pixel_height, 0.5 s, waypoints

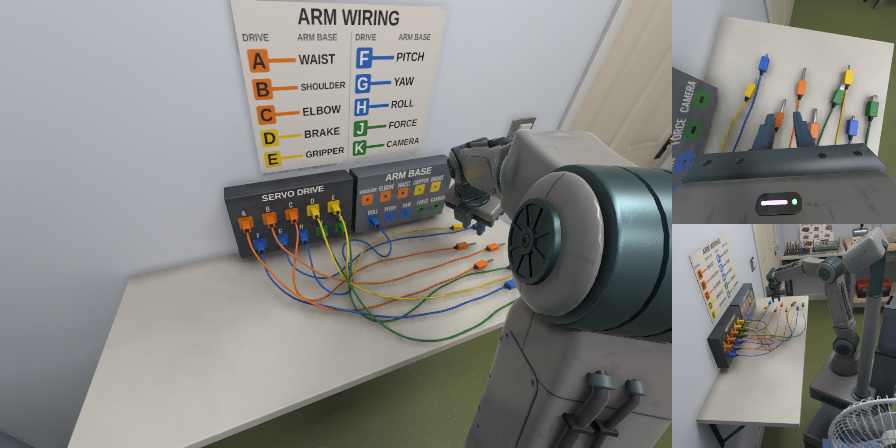R 337 381 521, 40 87 29, 59 0 -81, 26. Base. Head 6 36. Camera 464, 0 58 81, 100 0 0

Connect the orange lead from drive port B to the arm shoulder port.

R491237045501527499500 B500500500
